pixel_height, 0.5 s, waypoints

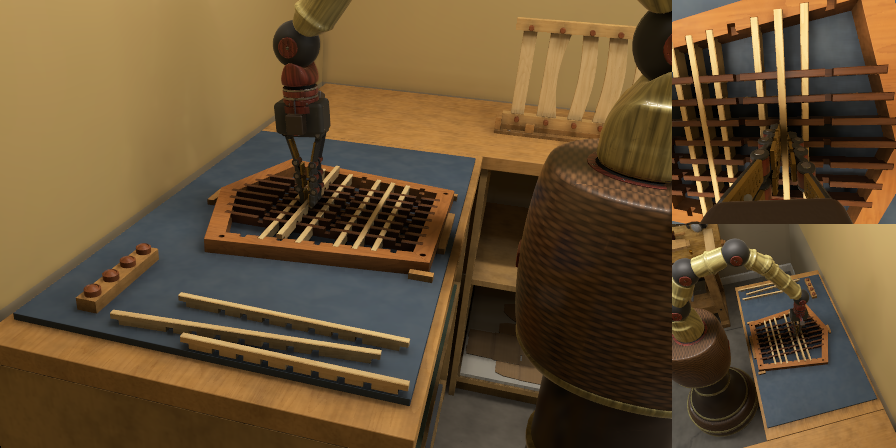R -31 476 1152, 10 99 -2, -95 11 28, 9. Base. Camera 537, 2 42 91, 100 -4 0

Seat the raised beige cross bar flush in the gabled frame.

R308196055499500498491 B500500500
